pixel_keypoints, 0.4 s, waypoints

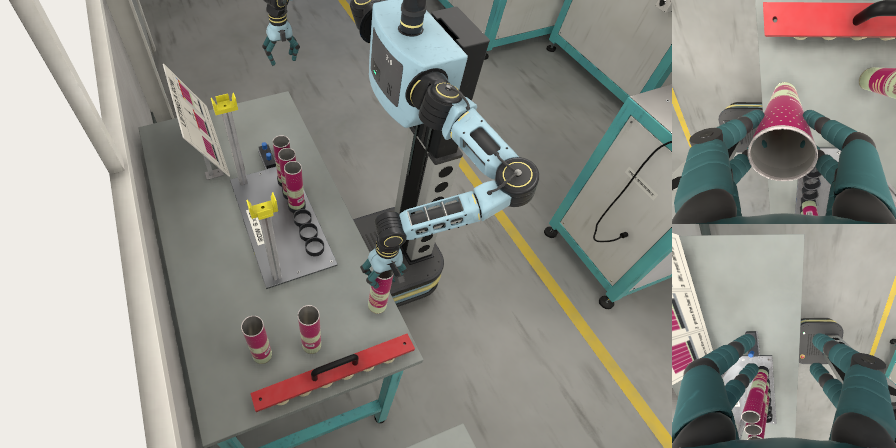R -192 -596 1672, 0 59 81, 93 -29 21, 59, tips 19 -38 131, 19 38 131, -19 38 131, -19 -38 131. L 128 143 1291, 0 58 81, -93 29 -21, 38, tips 19 27 130, 19 -28 130, -19 -27 131, -19 27 131. Base. Camera 2079, 0 -59 -81

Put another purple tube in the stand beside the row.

R442203500434253499457245501t500500500r500500500 L529498515520539515534532513t500490498i500516496m500516496r500484496 B500500500
